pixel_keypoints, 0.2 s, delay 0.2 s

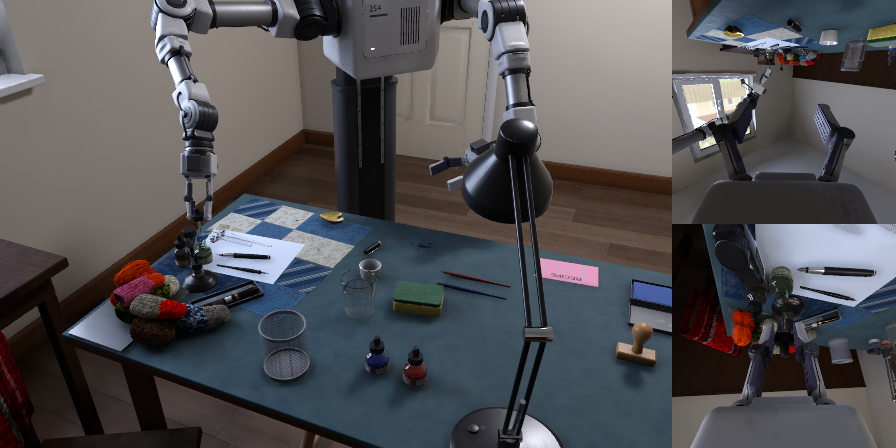R -309 -24 1305, 1 100 -3, 100 -1 -6, 24. L 248 -109 1356, -91 39 -12, 31 46 -83, 80. Camera 734, -4 -87 -50

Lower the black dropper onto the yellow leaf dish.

R374386485376466502385464506 L648401500
